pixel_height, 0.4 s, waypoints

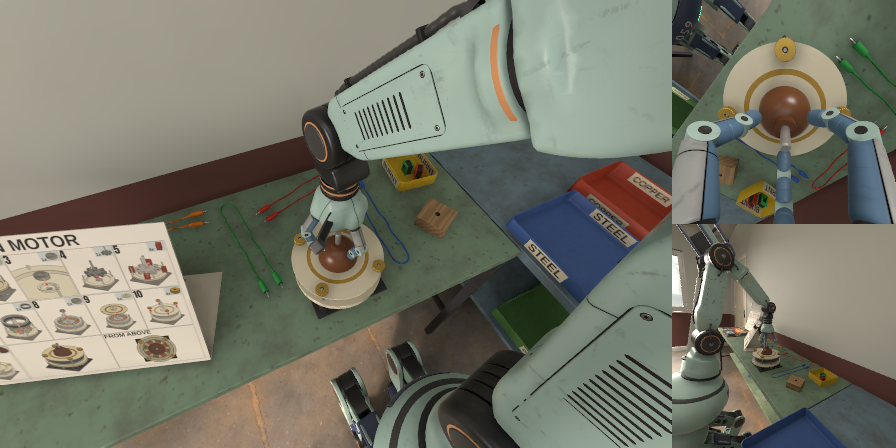R 5 473 295, 0 100 0, -63 0 77, 60, tips 0 -38 147, 33 19 146, -33 19 147. Base. Head -25 55. Camera 623, 0 82 57, 100 0 0

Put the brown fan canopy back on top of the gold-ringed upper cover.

R341218230500500500501t500500500i500500500m500500500 B500500500 E499500
